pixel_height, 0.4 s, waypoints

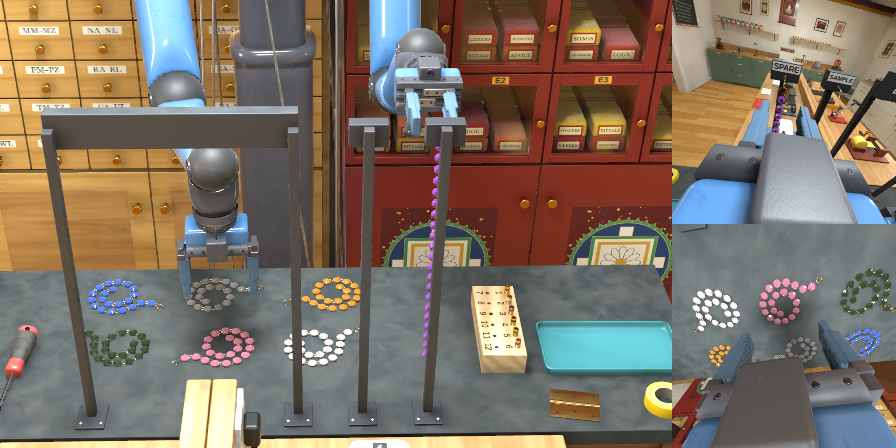R -178 1091 1416, 0 100 0, -100 0 -8, 94. L 141 765 1364, 2 0 -100, -100 0 -2, 40. Base. Camera 1213, 0 57 82, 100 -1 0

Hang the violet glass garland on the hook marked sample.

R219284122 L438138449500500500494 B500500500
